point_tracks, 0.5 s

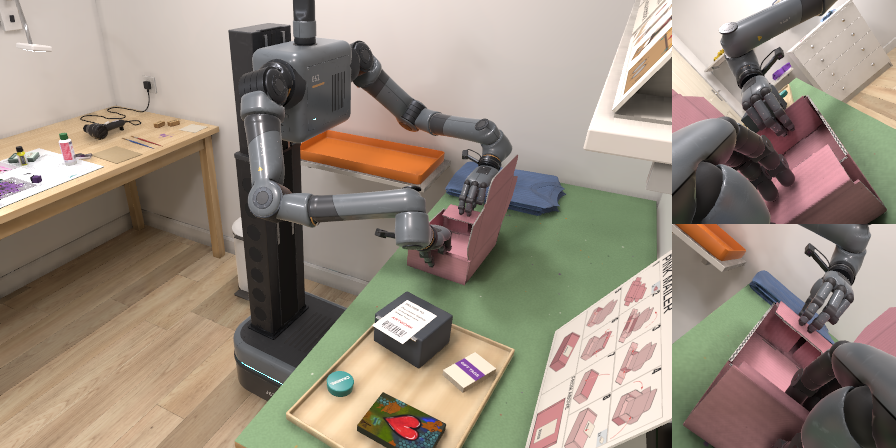R 246 87 1280, 19 73 66, 55 -63 54, 6, tips 14 34 124, 24 57 122, 6 57 122, -14 45 59. L 382 -41 1450, -17 97 18, 48 -7 87, 46, tips 17 -15 124, 26 -78 125, 6 -77 125, -13 -40 67. Base. Camera 741, 1 -87 -49
0: (428.2, 222.8, 1.201)
1: (429.1, 260.5, 1.273)
2: (433.7, 253.7, 1.287)
3: (0.014, 0.034, 0.124)
4: (0.024, 0.057, 0.122)
5: (0.006, 0.057, 0.122)
6: (-0.014, 0.045, 0.059)
10: (476.7, 167.6, 1.428)
11: (470.2, 208.1, 1.479)
12: (464.4, 209.3, 1.421)
13: (0.017, -0.015, 0.124)
14: (0.026, -0.078, 0.125)
15: (0.006, -0.077, 0.125)
16: (-0.013, -0.040, 0.067)
base: (0.000, 0.000, 0.000)

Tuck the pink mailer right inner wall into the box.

0: (436.7, 223.9, 1.230)
1: (429.8, 265.2, 1.287)
2: (433.4, 261.4, 1.300)
3: (0.021, 0.070, 0.106)
4: (0.024, 0.052, 0.120)
5: (0.006, 0.048, 0.117)
6: (-0.014, 0.044, 0.058)
10: (478.2, 169.3, 1.428)
11: (471.5, 209.6, 1.479)
12: (465.6, 210.9, 1.421)
15: (0.006, -0.079, 0.125)
16: (-0.013, -0.040, 0.066)
